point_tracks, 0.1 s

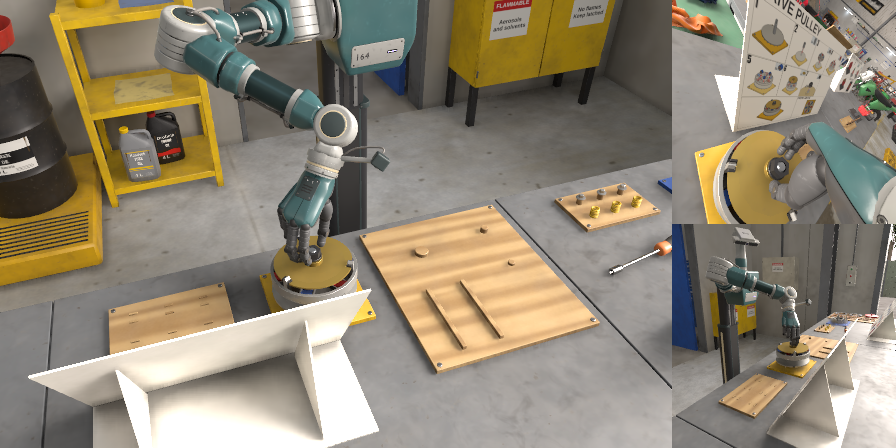R -42 45 1057, 2 78 62, -56 52 -64, 38, tips 15 21 124, 24 73 126, 7 73 125, -10 40 66, -21 39 59. Base. Camera 1670, -3 -79 -62
0: (308.3, 193.6, 0.982)
1: (320.8, 239.2, 1.075)
2: (302.0, 256.9, 1.039)
3: (0.015, 0.021, 0.124)
4: (0.024, 0.073, 0.126)
5: (0.007, 0.073, 0.125)
6: (-0.010, 0.040, 0.066)
7: (-0.021, 0.039, 0.059)
base: (0.000, 0.000, 0.000)

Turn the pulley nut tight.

0: (307.7, 193.3, 0.982)
1: (312.6, 237.6, 1.079)
2: (308.9, 258.5, 1.034)
3: (0.014, 0.021, 0.124)
6: (-0.010, 0.041, 0.065)
